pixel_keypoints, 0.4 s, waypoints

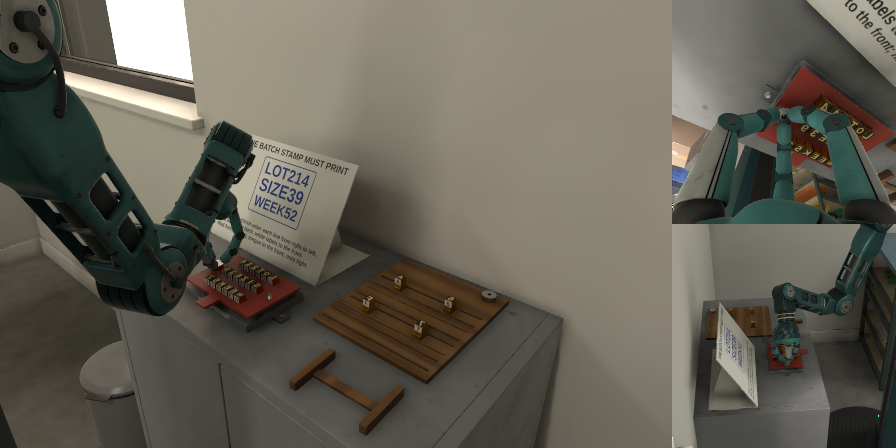R -227 63 957, 0 90 44, 78 27 -57, 13, tips 0 -15 152, 13 8 152, -13 7 152. Base. Camera 1426, 0 -90 -43

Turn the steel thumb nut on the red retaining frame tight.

R373462502381542510378557493t500500500i500500501m500501501 B500500500
